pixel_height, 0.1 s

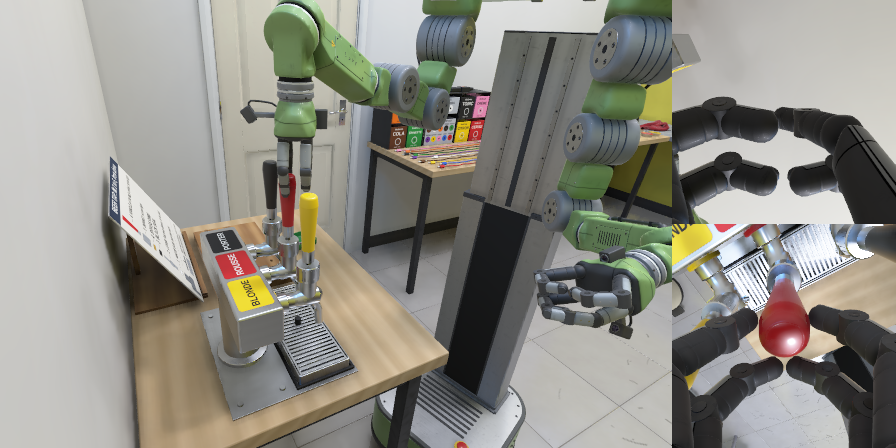R -61 246 645, 0 100 0, -3 0 100, 32, tips 18 -24 146, 18 24 146, -18 9 142, -18 -9 142. L 297 312 393, -91 16 -39, 32 -35 -88, 0, tips 0 0 147, 18 -11 108, -18 -11 108, -18 11 108. Base. Camera 605, 2 45 89, 100 -4 0

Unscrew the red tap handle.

R294185359500558500502t500500500i500502500m500504501r500496501 L551311292t500500500i500499501m500499500r500500501 B500500500
